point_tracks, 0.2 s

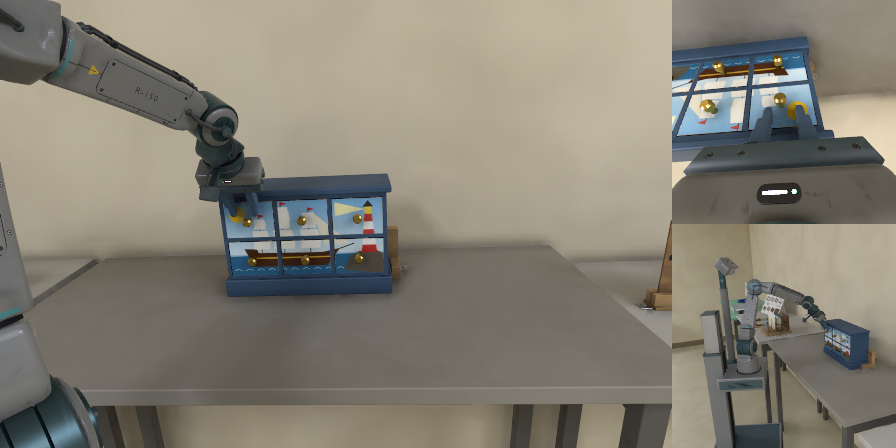R -182 -29 847, 7 61 79, -100 3 7, 32. Base. Camera 416, -5 -95 -30
0: (226.4, 165.1, 0.752)
1: (255.9, 208.1, 0.845)
2: (229.9, 208.9, 0.849)
base: (0.000, 0.000, 0.000)

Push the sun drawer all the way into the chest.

0: (223.8, 163.6, 0.741)
1: (254.1, 207.1, 0.835)
2: (227.7, 207.8, 0.838)
